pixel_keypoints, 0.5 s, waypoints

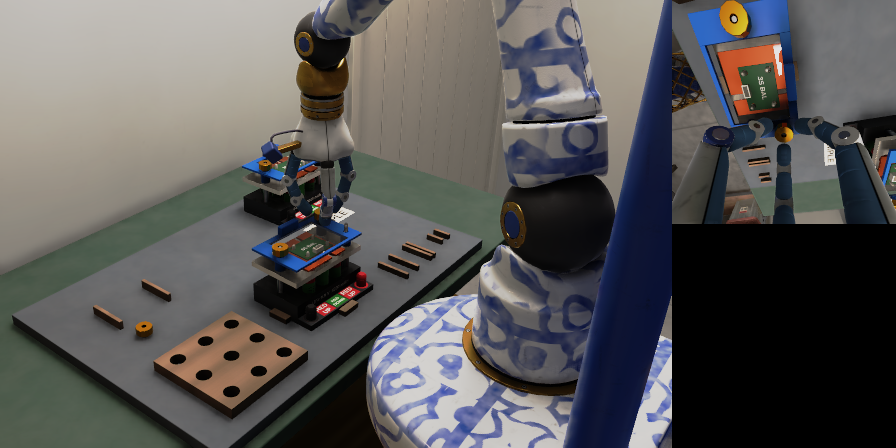R -21 -22 1083, -1 88 48, -20 -47 86, 30, tips 0 -23 147, 20 11 147, -19 11 146. Base. Camera 630, 2 -88 -48

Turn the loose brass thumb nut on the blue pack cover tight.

R485363501502479515468473487t500501500i500500500m500500500 B500500500
